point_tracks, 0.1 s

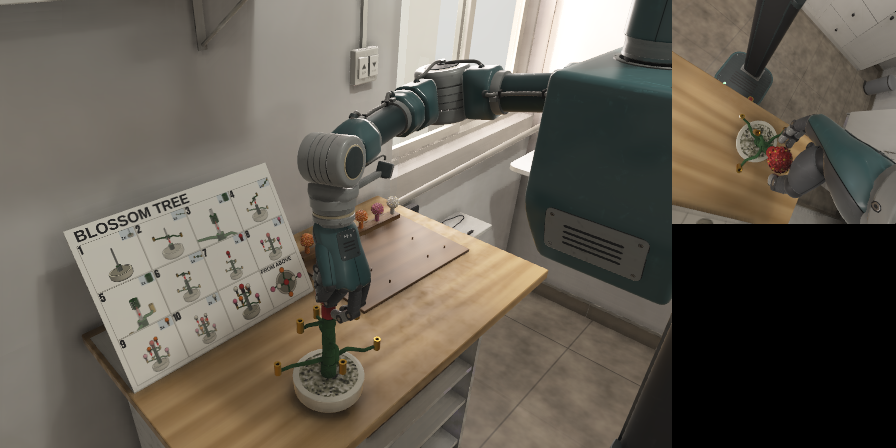R -9 107 788, -36 60 72, 53 76 -37, 49, tips 15 15 125, 23 79 125, 7 79 125, -10 40 66, -21 39 60. Camera 703, 1 -87 -50
0: (359.8, 248.4, 0.702)
1: (317.8, 274.2, 0.801)
2: (341.0, 310.4, 0.775)
3: (0.015, 0.015, 0.125)
4: (0.023, 0.079, 0.125)
5: (0.007, 0.079, 0.125)
6: (-0.010, 0.040, 0.066)
7: (-0.021, 0.039, 0.060)

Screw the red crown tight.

0: (367.8, 237.7, 0.726)
1: (311.5, 278.4, 0.792)
2: (347.3, 304.6, 0.787)
4: (0.023, 0.078, 0.125)
6: (-0.010, 0.041, 0.065)
7: (-0.021, 0.039, 0.059)
